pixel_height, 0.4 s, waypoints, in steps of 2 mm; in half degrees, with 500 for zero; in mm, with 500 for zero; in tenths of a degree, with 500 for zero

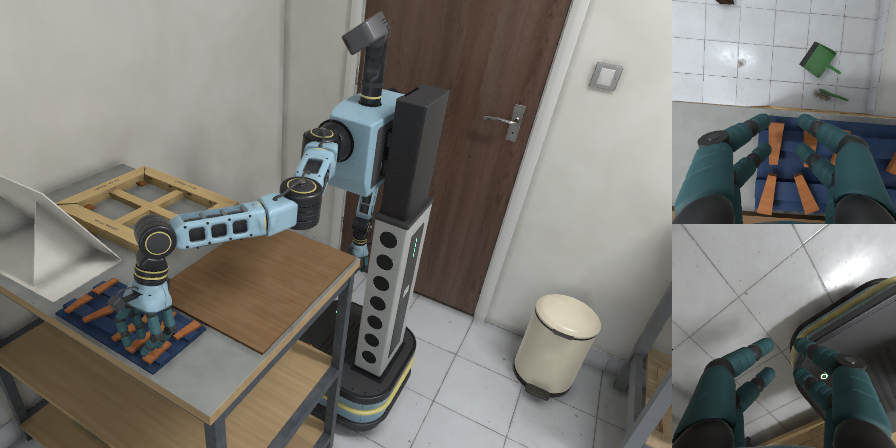R 189 1261 1664, 0 100 0, 44 0 -90, 20, tips 19 -18 131, 19 18 131, -19 18 131, -19 -18 131. L -320 726 678, -13 96 -26, -90 -1 44, 27, tips 19 21 131, 19 -22 131, -19 -22 131, -19 22 131. Base. Camera 1634, 4 53 85, 100 -8 0

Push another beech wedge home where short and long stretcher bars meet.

R355267187500500500501t500500500i500500500m500500500r500500500 L138352452498507501499i500501500m500501500r500500500 B500500500
